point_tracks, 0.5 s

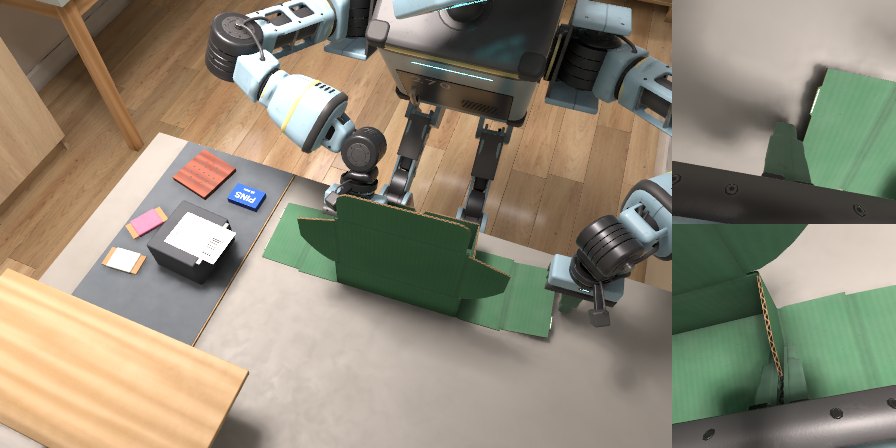R 23 50 1071, -13 88 45, -94 -26 23, 3. L 417 147 989, 4 55 83, -94 -26 22, 0. Base. Camera 941, -5 -56 -83
0: (356.0, 192.9, 1.016)
1: (352.3, 249.8, 1.068)
2: (341.5, 246.7, 1.073)
10: (587.9, 272.7, 0.889)
11: (559.3, 302.7, 0.991)
12: (570.7, 305.9, 0.987)
base: (0.000, 0.000, 0.000)

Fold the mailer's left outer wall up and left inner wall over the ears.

0: (355.7, 193.3, 1.017)
1: (351.6, 249.9, 1.069)
2: (341.9, 247.2, 1.074)
10: (584.5, 274.6, 0.897)
11: (556.7, 304.4, 0.999)
12: (568.0, 307.6, 0.995)
